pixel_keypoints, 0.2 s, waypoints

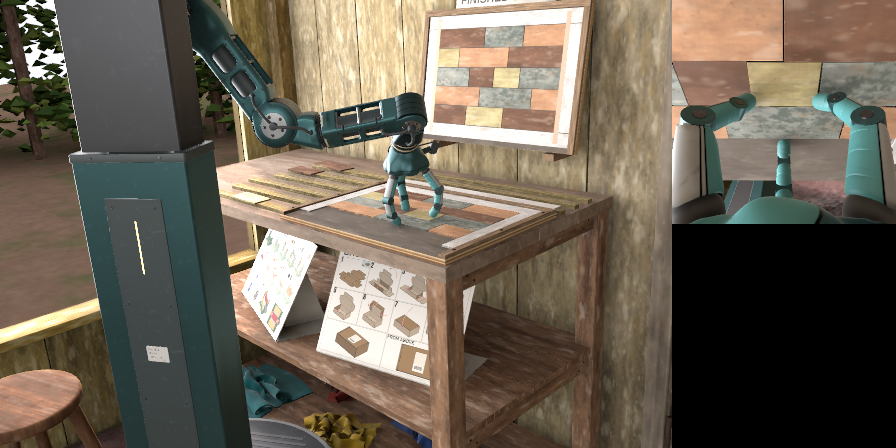R 165 -27 1478, 15 92 35, 19 32 -93, 75, tips 0 -46 153, 40 23 152, -40 23 152. Base. Camera 452, -8 -95 -29

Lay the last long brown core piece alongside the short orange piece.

R565392507566462500576477514t500512499i490494500m510494500 B500500501
